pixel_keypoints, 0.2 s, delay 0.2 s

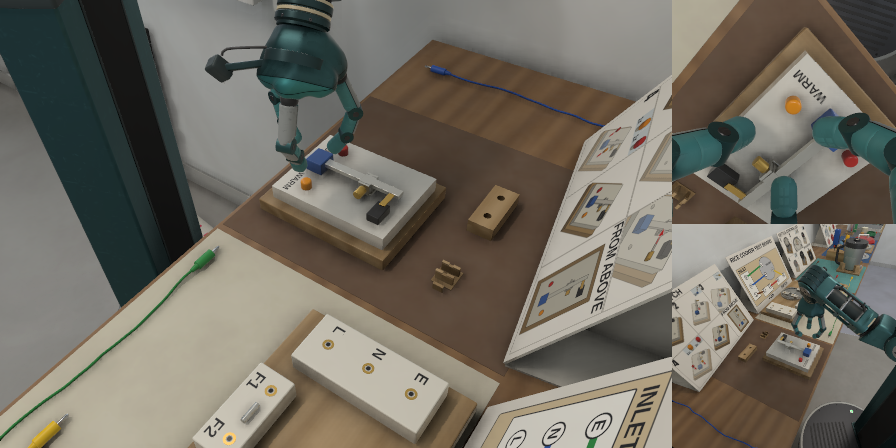R -33 -97 757, 4 70 71, 35 -68 65, 43, tips 0 -30 152, 26 15 152, -26 15 153. Base. Camera 586, -4 -70 -71

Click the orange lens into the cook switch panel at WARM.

R469235475460406463490336492t500482500i516509500m485509500 B500500500
